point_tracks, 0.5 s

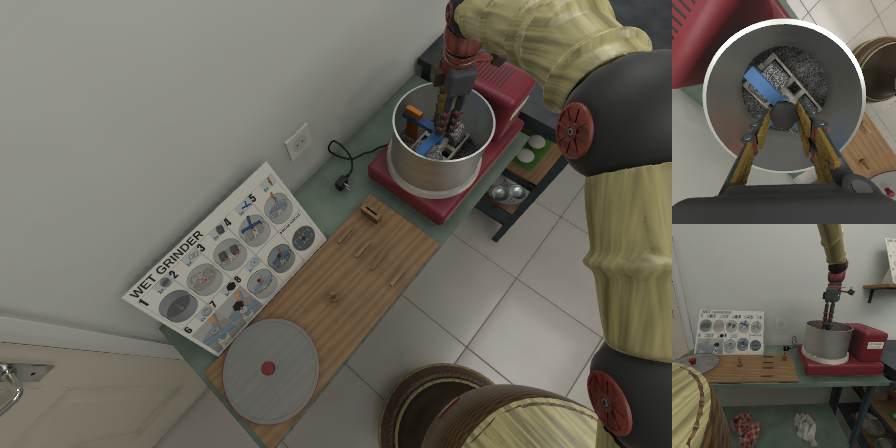R 257 -254 858, 10 39 91, 14 91 -40, 41. Base. Camera 951, -10 -40 -91
0: (452.0, 79.8, 0.748)
1: (438.6, 107.8, 0.870)
2: (445.1, 127.8, 0.846)
base: (0.000, 0.000, 0.000)

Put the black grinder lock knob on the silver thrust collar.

0: (450.6, 79.8, 0.750)
1: (449.4, 112.3, 0.863)
2: (432.1, 123.5, 0.855)
